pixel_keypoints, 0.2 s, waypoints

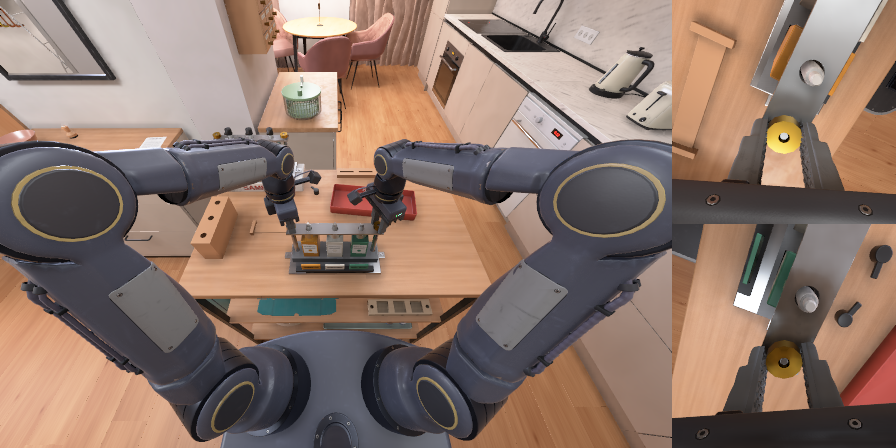R 121 3 637, 0 60 80, -45 -71 54, 27. L -129 3 636, 1 61 79, 34 75 -57, 25. Base. Head 0 53. Camera 684, 0 -61 -80

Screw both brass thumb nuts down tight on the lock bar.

R549456500543504512539496489 L446456501455504512453497490 E501500
